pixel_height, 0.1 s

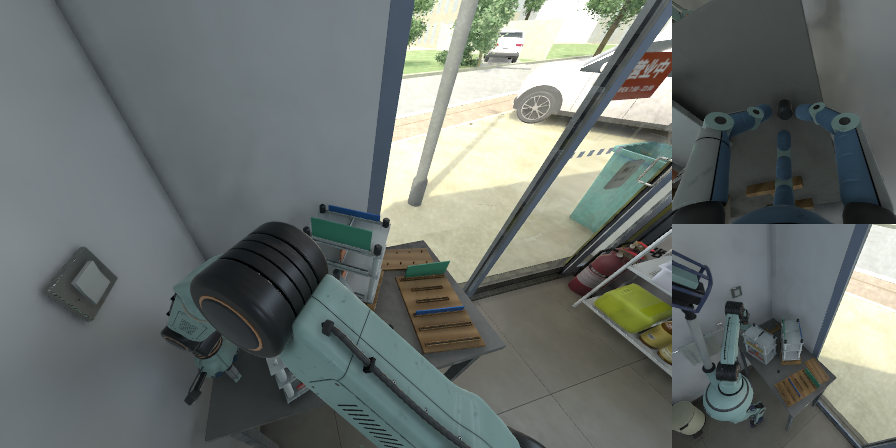R -294 702 212, 0 100 0, -80 0 59, 32, tips 0 -24 147, 21 12 147, -21 12 147. Base. Camera 747, 0 65 76, 100 0 0

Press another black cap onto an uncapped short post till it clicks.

R230369029499500499501i500500500m500500500
